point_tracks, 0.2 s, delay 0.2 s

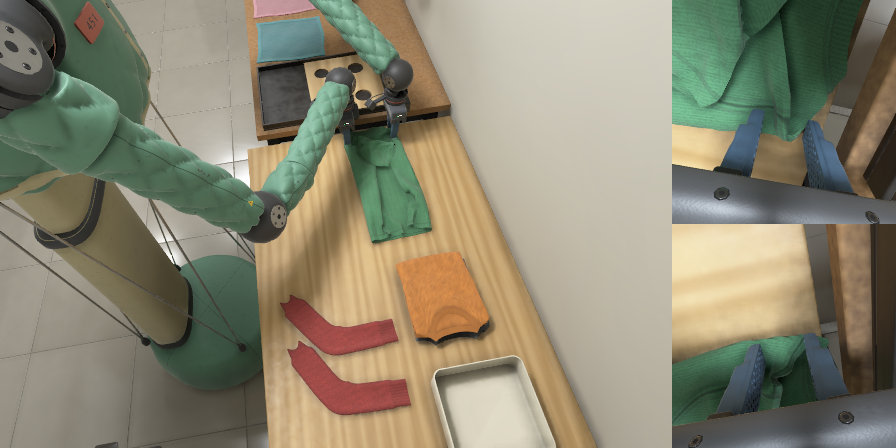R 33 -283 1454, 10 55 83, -15 -82 56, 36. L 181 -305 1459, 3 56 83, -17 -81 56, 36. Base. Camera 1073, -6 -55 -83
0: (342.1, 106.2, 1.354)
1: (346.7, 141.0, 1.438)
2: (343.8, 128.7, 1.470)
10: (394.3, 98.6, 1.360)
11: (389.2, 122.1, 1.475)
12: (393.4, 134.2, 1.444)
base: (0.000, 0.000, 0.000)

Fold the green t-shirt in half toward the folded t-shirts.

0: (342.1, 108.2, 1.360)
1: (346.7, 142.7, 1.444)
2: (343.8, 130.4, 1.475)
10: (394.0, 100.1, 1.366)
11: (389.0, 123.3, 1.481)
12: (393.1, 135.5, 1.449)
